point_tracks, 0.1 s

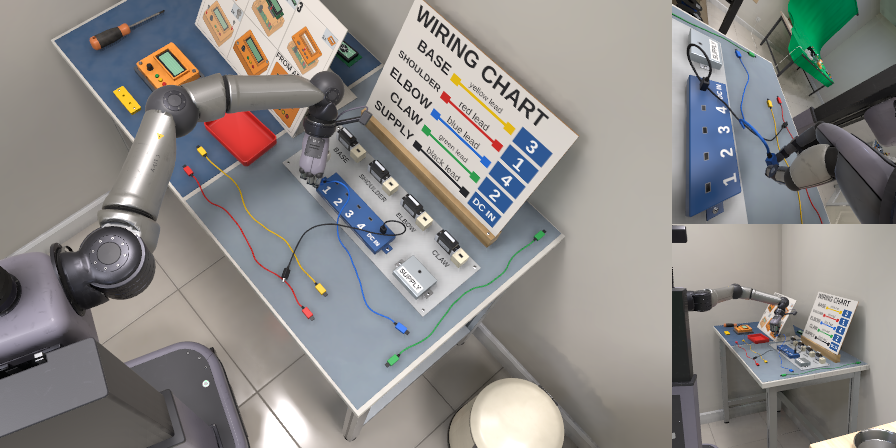R -38 -92 1347, -4 44 90, -26 86 -43, 2, tips 14 29 105, 13 49 106, 5 38 53, -8 36 48. Base. Camera 1286, 2 -42 -91
0: (317.3, 147.6, 1.239)
1: (318.2, 174.6, 1.352)
2: (315.2, 183.4, 1.342)
3: (0.014, 0.029, 0.105)
4: (0.013, 0.049, 0.106)
5: (0.005, 0.038, 0.053)
6: (-0.008, 0.036, 0.048)
base: (0.000, 0.000, 0.000)

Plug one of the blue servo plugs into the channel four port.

0: (313.0, 146.8, 1.244)
1: (303.4, 167.3, 1.358)
2: (298.9, 174.7, 1.350)
3: (0.014, 0.042, 0.101)
4: (0.015, 0.036, 0.101)
5: (0.005, 0.038, 0.054)
